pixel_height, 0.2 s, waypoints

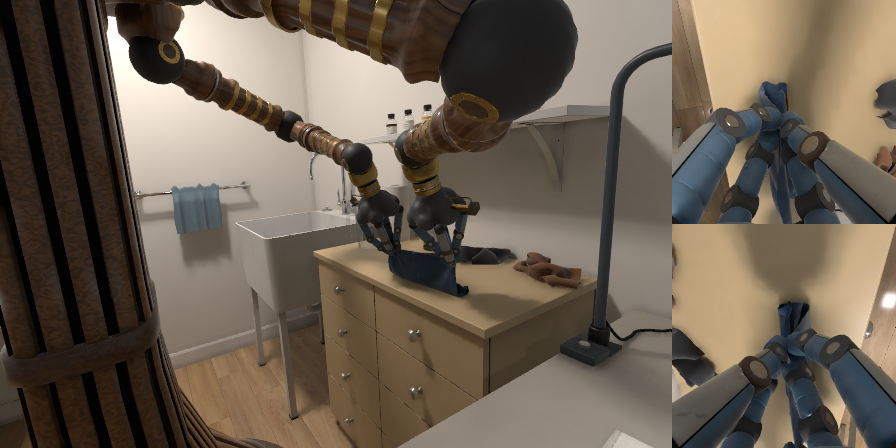R 261 244 789, 33 92 19, -92 27 29, 0, tips 0 -7 182, 14 2 181, 2 10 184, -12 1 182. L 149 257 962, 33 92 19, 21 -27 94, 0, tips 0 7 182, 15 -1 180, 4 -11 182, -10 -2 183. Base. Camera 494, -1 18 98, 100 7 0

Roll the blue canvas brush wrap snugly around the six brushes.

R451255251500500501500t500520490i475499485m497472484r526499484 L392246238500500500500t500480490i477502487m496525485r527502485
